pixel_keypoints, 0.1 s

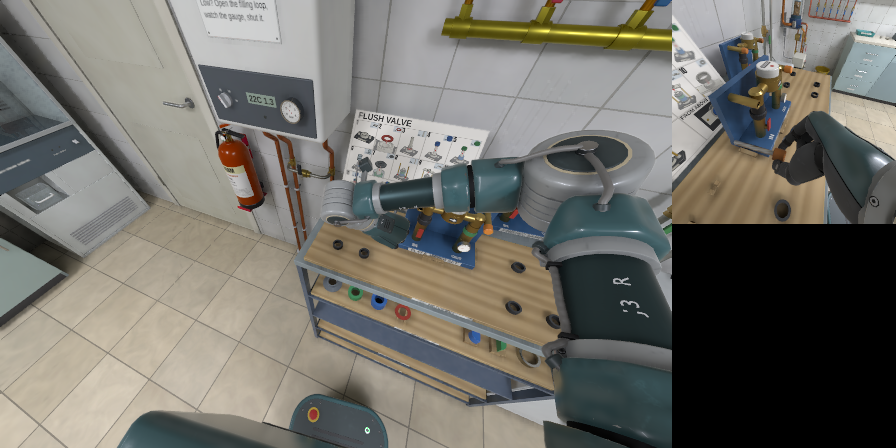R 147 15 597, 19 20 96, 93 28 -24, 7, tips 15 31 124, 16 60 126, 7 46 62, -10 42 56, -22 41 51. Base. Camera 1448, 0 -66 -75

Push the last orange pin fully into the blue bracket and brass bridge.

R573499401564513419571516422t503517495i502485495m500500500r500500500l500500500 B500500500
